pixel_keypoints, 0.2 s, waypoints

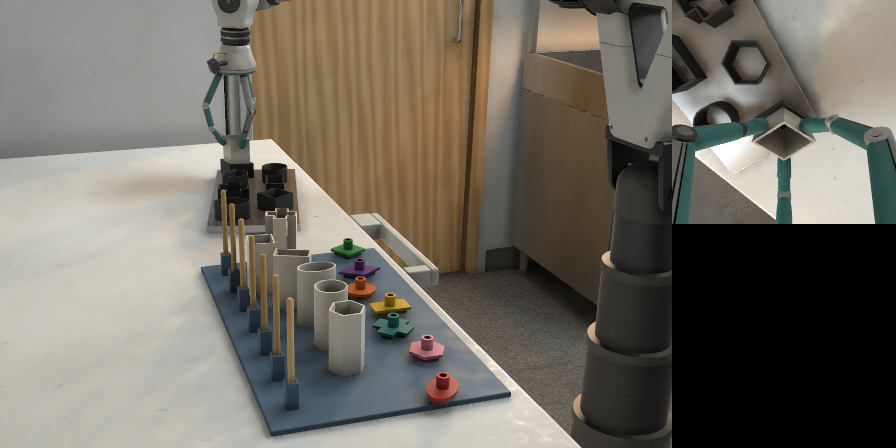R -211 -176 1867, -3 94 35, -56 -31 77, 38, tips 0 -25 199, 21 13 199, -23 13 199. Base. Camera 1425, 0 -94 -34

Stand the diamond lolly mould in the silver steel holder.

R399290500405378501394369499t500499500i501500500m500501500 B500500500
